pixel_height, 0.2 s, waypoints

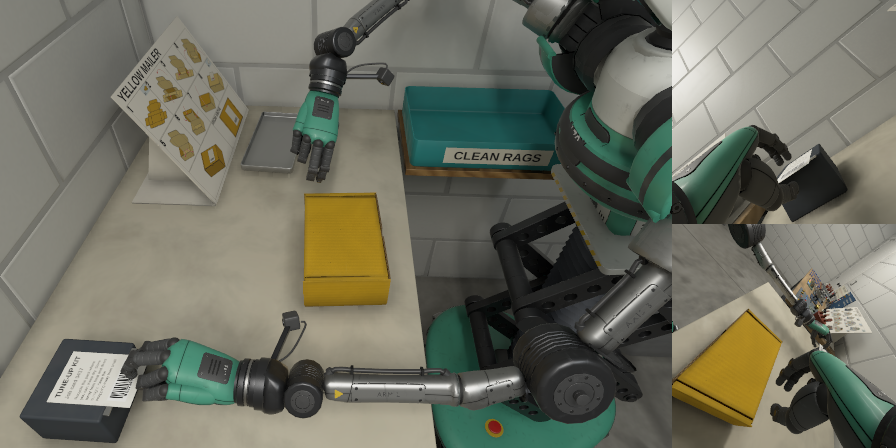R -29 506 676, -22 98 -1, -4 -2 -100, 25, tips 15 27 124, 24 67 126, 6 66 125, -10 40 66, -21 39 60. L -250 583 301, -82 57 6, 57 82 -4, 30, tips 15 -24 125, 23 -69 125, 6 -69 125, -10 -40 66, -21 -39 60. Base. Camera 670, 1 69 72, 100 -2 0

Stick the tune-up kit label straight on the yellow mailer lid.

R315168164499499500501t500500500i500500500m500500500r500500499l500500500 L146374082500500500499t500500500i500500500m501500500l500500499 B500501500
